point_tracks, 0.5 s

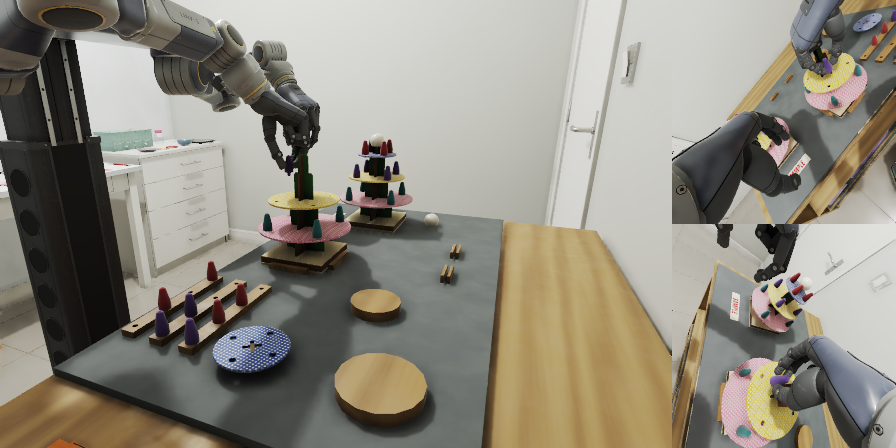R -95 -125 818, 10 98 15, 82 -17 55, 11, tips 15 33 124, 24 59 126, 6 58 126, -10 40 64, -21 39 58. L -93 -204 1008, 0 95 30, -74 -20 64, 52, tips 15 -13 125, 23 -80 126, 6 -81 126, -10 -40 66, -21 -39 60. Base. Camera 326, 0 -95 -30
0: (280.1, 98.9, 0.800)
1: (280.6, 161.3, 0.810)
2: (294.2, 160.0, 0.827)
3: (0.015, 0.033, 0.124)
4: (0.024, 0.059, 0.126)
5: (0.006, 0.058, 0.126)
6: (-0.010, 0.040, 0.064)
7: (-0.021, 0.039, 0.058)
10: (295.7, 88.9, 0.972)
11: (287.6, 139.1, 1.032)
12: (307.4, 141.2, 0.985)
13: (0.015, -0.013, 0.125)
14: (0.023, -0.080, 0.126)
15: (0.006, -0.081, 0.126)
16: (-0.010, -0.040, 0.066)
17: (-0.021, -0.039, 0.060)
base: (0.000, 0.000, 0.000)

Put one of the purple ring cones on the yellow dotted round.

0: (286.6, 111.9, 0.816)
1: (290.1, 172.7, 0.829)
2: (298.5, 171.6, 0.841)
3: (0.015, 0.035, 0.124)
4: (0.024, 0.057, 0.125)
5: (0.006, 0.058, 0.125)
7: (-0.021, 0.039, 0.057)
10: (295.6, 88.9, 0.972)
11: (287.4, 139.2, 1.031)
12: (307.2, 141.2, 0.985)
13: (0.015, -0.014, 0.125)
14: (0.023, -0.081, 0.126)
16: (-0.010, -0.040, 0.067)
